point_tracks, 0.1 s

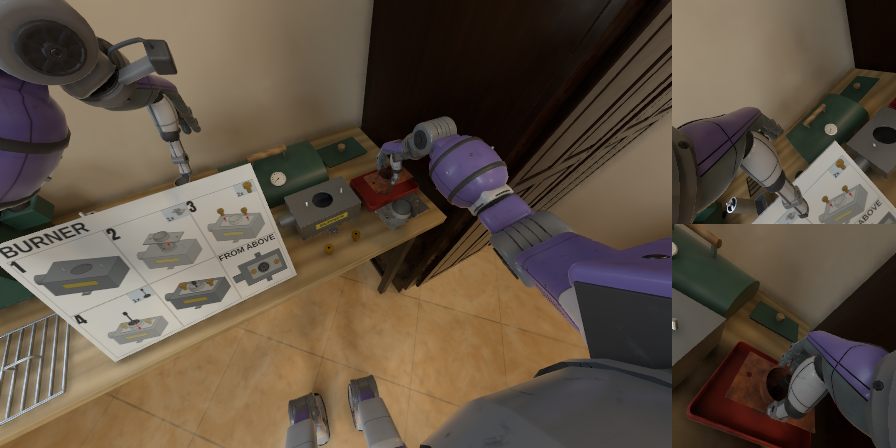R 160 -158 716, 0 56 83, -37 -77 52, 53, tips 15 11 125, 25 78 126, 6 78 126, -10 43 57. L -248 -130 387, 0 56 83, 25 80 -54, 96, tips 15 12 123, 21 -106 124, 4 -106 125, -13 -107 122. Base. Head -14 56. Camera 580, 0 -56 -83
0: (394.9, 138.5, 0.617)
1: (392.5, 179.8, 0.697)
2: (381.0, 164.5, 0.735)
3: (0.015, 0.011, 0.125)
4: (0.025, 0.078, 0.126)
5: (0.006, 0.078, 0.126)
6: (-0.010, 0.043, 0.057)
10: (136.6, 64.6, 0.288)
11: (183.8, 168.6, 0.356)
12: (190.6, 125.6, 0.419)
13: (0.015, 0.012, 0.123)
14: (0.021, -0.106, 0.124)
15: (0.004, -0.106, 0.125)
16: (-0.013, -0.107, 0.122)
base: (0.000, 0.000, 0.000)
head: (-0.252, 0.974)

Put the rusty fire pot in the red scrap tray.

0: (395.0, 138.5, 0.616)
1: (392.9, 180.2, 0.696)
2: (380.9, 164.3, 0.735)
3: (0.015, 0.009, 0.125)
4: (0.025, 0.080, 0.126)
5: (0.006, 0.080, 0.125)
10: (136.7, 64.6, 0.288)
11: (183.8, 168.6, 0.356)
12: (190.6, 125.7, 0.419)
